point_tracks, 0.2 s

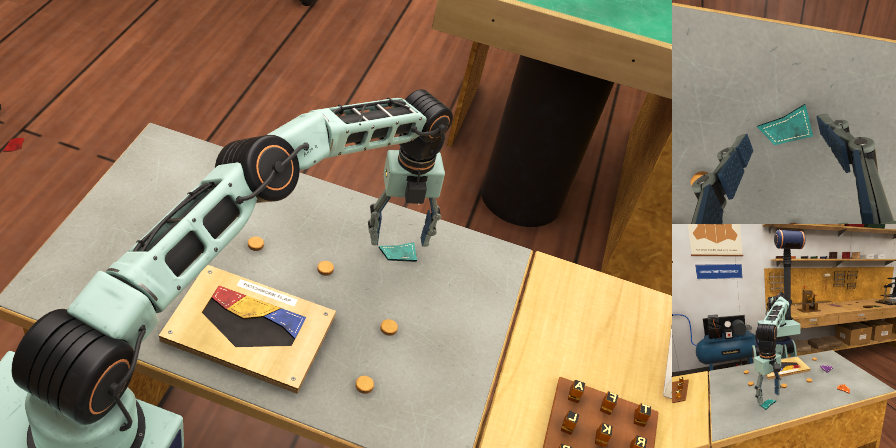R 120 20 1633, -10 70 70, 99 3 11, 83. Base. Camera 1209, 10 -70 -71
0: (409.6, 186.6, 1.548)
1: (372.3, 233.0, 1.627)
2: (426.8, 234.5, 1.638)
base: (0.000, 0.000, 0.000)

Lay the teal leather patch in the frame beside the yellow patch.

0: (409.5, 187.9, 1.550)
1: (372.4, 234.0, 1.630)
2: (426.8, 235.4, 1.641)
